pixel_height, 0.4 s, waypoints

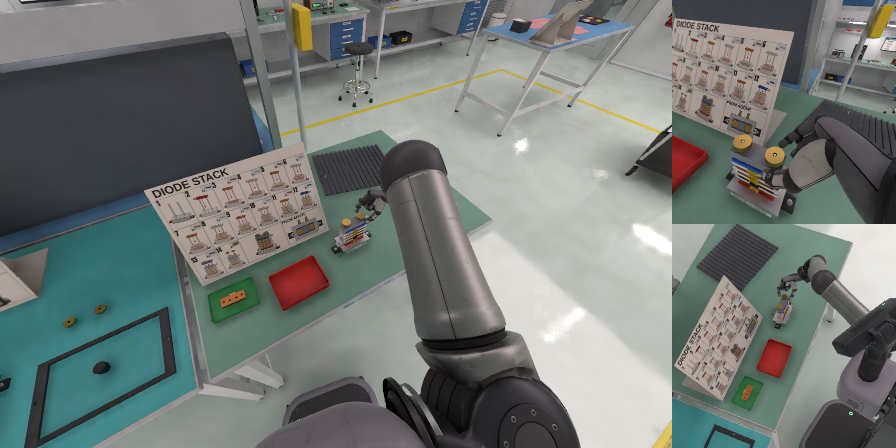R 78 545 458, -58 75 -33, -49 0 87, 22, tips 12 15 104, 13 63 106, 6 36 61, -9 34 53. Base. Head -18 52. Camera 672, 0 79 61, 100 0 0

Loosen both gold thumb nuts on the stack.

R366210132527500452499t500500500i500499500m499501501r500500502 E500499
